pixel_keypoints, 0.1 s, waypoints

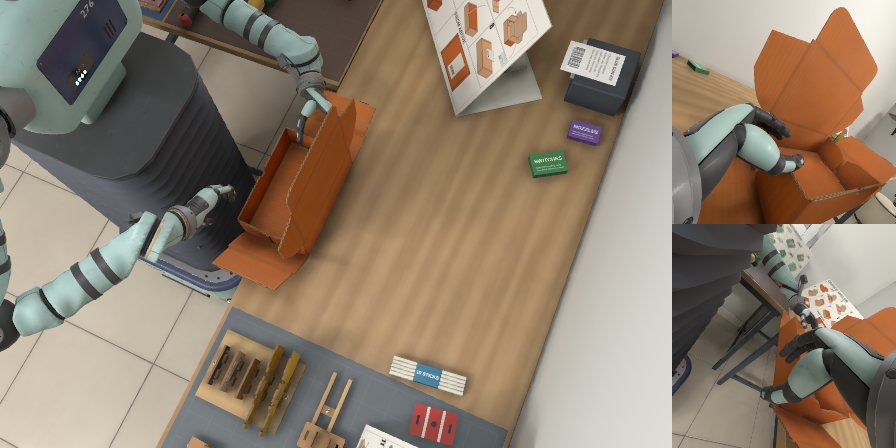R -239 -31 1254, 22 18 96, 58 -81 2, 48, tips 13 9 104, 18 70 105, 3 70 105. L -54 -175 1285, -37 92 -11, -89 -33 30, 33, tips 14 -19 104, 18 -61 105, 4 -68 105. Base. Camera 1212, -9 -34 -94

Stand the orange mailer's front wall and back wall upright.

R344490486362528487381487488t501500500i500501501 L495298502464370500483379504t499494499i500503499m500505499 B500501500
